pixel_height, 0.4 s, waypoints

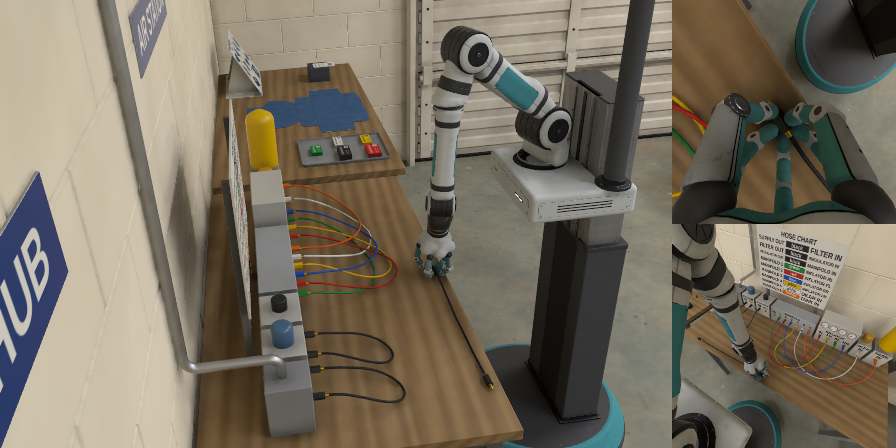R 228 1101 1665, -3 97 24, 14 24 -96, 25, tips 0 -25 145, 14 -5 142, 10 14 143, -11 14 143, -15 -5 142. Base. Camera 1118, -3 49 87, 100 5 0

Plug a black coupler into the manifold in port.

R433266026541500507492t500504499i498501500m498497499r503498499l501500500 B500500500
